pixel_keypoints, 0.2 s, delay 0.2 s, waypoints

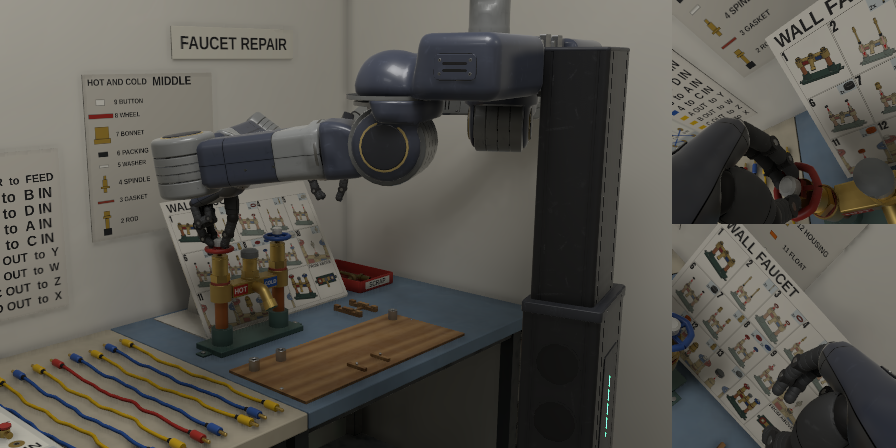R -14 -65 1731, 0 98 20, -88 -10 46, 30, tips 15 24 124, 24 69 125, 7 69 125, -10 40 66, -22 39 60. L -225 32 1527, 0 98 21, 88 10 -46, 10, tips 14 -33 124, 24 -59 125, 7 -58 124, -10 -43 56, -22 -42 51. Base. Camera 1380, 0 -98 -20

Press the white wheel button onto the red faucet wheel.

R492372501504456500481453501t500500500i500499500m500500500r500500500l501500499 L380431501386524502378522499t503475490i497510496m499511495r500500500l500500500 B500500500
